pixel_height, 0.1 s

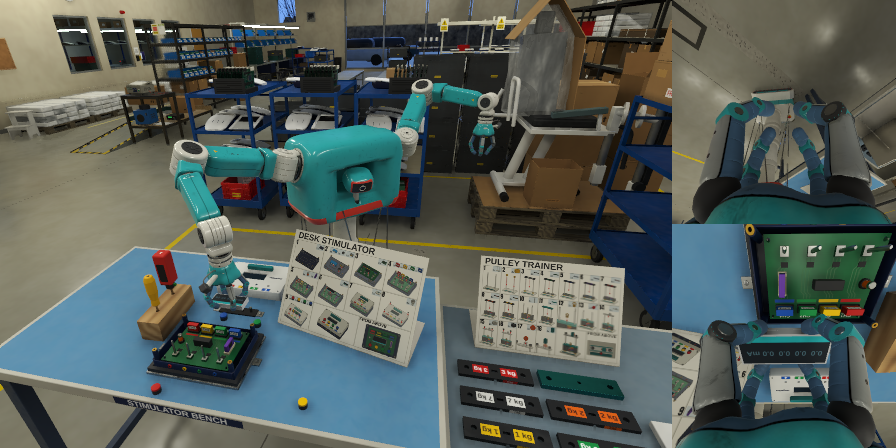R -306 636 802, 0 100 1, -53 -1 85, 52, tips 0 -32 122, 33 0 122, 0 33 122, -33 0 122. L 627 476 1602, 0 100 -2, 95 -1 -31, 32, tips 0 23 123, 23 0 123, 0 -23 123, -23 0 123. Base. Camera 800, -1 45 89, 100 2 0

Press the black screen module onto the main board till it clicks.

R212315126499500500485t500529486i460500477m500459477r540500477 L480151324500500500501t500500500i500500500m500500500r500500500 B500500500
